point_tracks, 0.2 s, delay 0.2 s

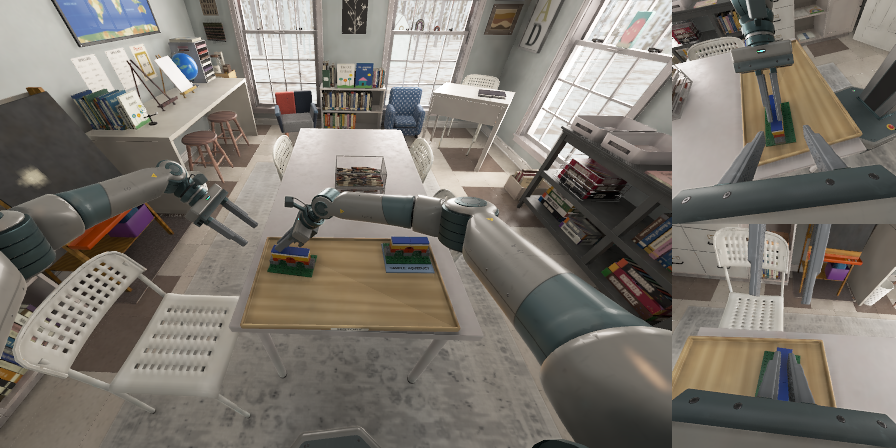R -187 72 811, -63 50 59, 14 -68 72, 13. L -276 28 758, 68 60 42, -16 68 -72, 70. Base. Camera 712, 0 -73 -68
0: (298.9, 227.0, 0.740)
1: (278.0, 247.9, 0.799)
2: (281.0, 240.7, 0.823)
10: (213.4, 208.0, 0.708)
11: (241.1, 242.3, 0.726)
12: (253.1, 222.3, 0.791)
base: (0.000, 0.000, 0.000)

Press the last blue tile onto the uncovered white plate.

0: (306.0, 218.9, 0.719)
1: (284.0, 241.0, 0.778)
2: (286.9, 233.8, 0.802)
10: (213.4, 208.0, 0.709)
11: (241.1, 242.4, 0.726)
12: (253.0, 222.3, 0.791)
